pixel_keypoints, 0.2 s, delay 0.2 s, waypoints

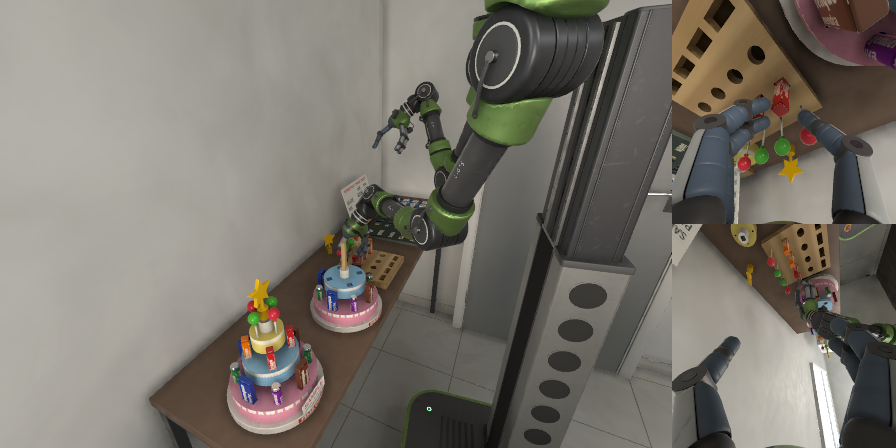R 196 -298 1209, -43 90 -2, 65 29 -70, 100, tips 0 -59 146, 12 58 147, -12 58 147. L 65 107 1155, -1 80 59, -95 17 -25, 30, tips 0 24 146, 12 -23 147, -12 -23 147. Base. Camera 1514, -5 -90 -42

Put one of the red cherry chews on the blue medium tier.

R563342500537381503563386497t500499500i500500500m500500500 L518510507511550508522547506t500500500i500502499m500500500 B500500500
